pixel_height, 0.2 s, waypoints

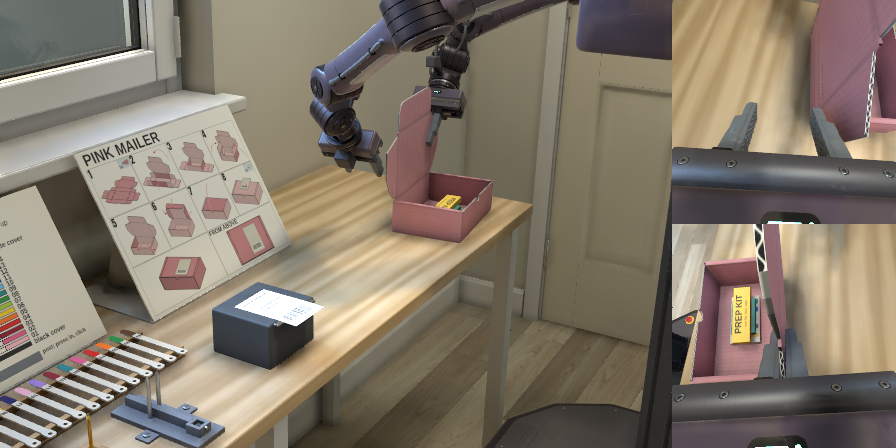R 200 565 1973, -29 71 -64, -91 0 42, 3. L 60 576 1804, 30 70 64, 91 0 -42, 55. Base. Camera 713, 0 36 93, 100 -1 0

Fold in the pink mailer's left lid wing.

R426139148500500500497 L370168138498501500500 B500500500
